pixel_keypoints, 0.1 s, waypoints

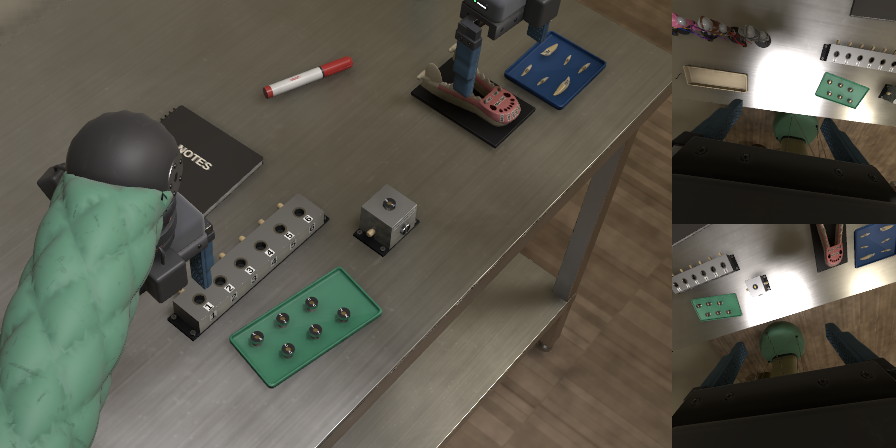R 176 -179 1188, -3 60 80, 72 -54 44, 110. L -171 80 1036, -4 60 80, 72 -54 44, 110. Camera 1147, 4 -60 -80

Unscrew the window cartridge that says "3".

R682128500636279508690218493
